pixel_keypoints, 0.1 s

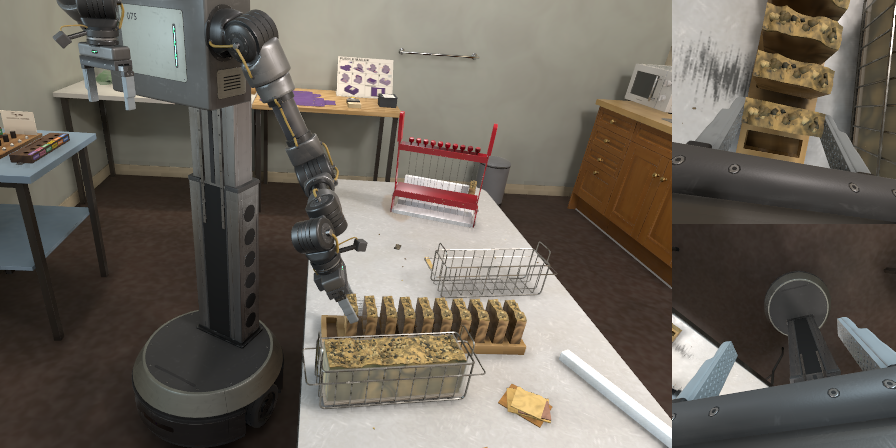R -516 -284 1067, -7 89 44, -89 -26 38, 110. L 35 194 1097, 41 81 43, 5 45 -89, 78. Base. Camera 750, 7 -89 -44

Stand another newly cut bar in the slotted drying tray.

R268231500 L493563501516644493512600508 B500500500
